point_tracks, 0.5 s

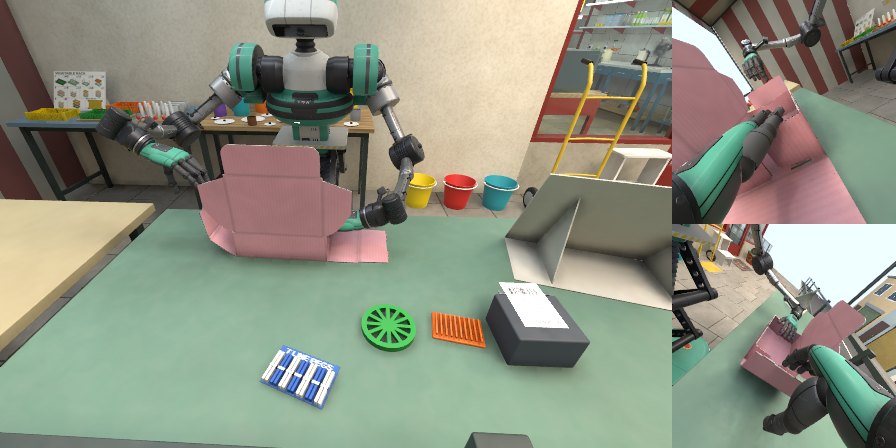R -397 -101 835, 20 84 50, 98 -12 -18, 80, tips 15 1 125, 21 95 126, 4 98 125, -13 99 122, -28 99 105. L -27 38 895, -44 65 61, 89 39 23, 29, tips 55 -104 74, 27 -143 97, 4 -153 102, -17 -144 97, -40 -123 85. Base. Camera 1297, 1 -85 -53
0: (168.8, 143.3, 0.775)
1: (173.6, 188.6, 0.844)
2: (206.2, 183.2, 0.826)
3: (0.015, 0.001, 0.125)
4: (0.021, 0.095, 0.126)
5: (0.004, 0.098, 0.125)
6: (-0.013, 0.099, 0.122)
7: (-0.028, 0.099, 0.105)
10: (344.6, 208.0, 0.822)
11: (333.2, 239.2, 0.901)
12: (318.0, 232.8, 0.890)
13: (0.055, -0.104, 0.074)
14: (0.027, -0.143, 0.097)
15: (0.004, -0.153, 0.102)
16: (-0.017, -0.144, 0.097)
17: (-0.040, -0.123, 0.085)
base: (0.000, 0.000, 0.000)

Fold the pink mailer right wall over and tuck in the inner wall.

0: (174.1, 174.5, 0.820)
1: (195.1, 214.2, 0.884)
2: (213.8, 204.2, 0.859)
3: (0.015, 0.020, 0.125)
4: (0.022, 0.086, 0.126)
5: (0.004, 0.087, 0.125)
6: (-0.013, 0.084, 0.122)
7: (-0.028, 0.085, 0.109)
10: (344.2, 211.7, 0.829)
11: (333.7, 242.1, 0.910)
12: (317.8, 235.6, 0.899)
13: (0.059, -0.101, 0.077)
15: (0.005, -0.154, 0.102)
16: (-0.017, -0.145, 0.097)
17: (-0.040, -0.121, 0.086)
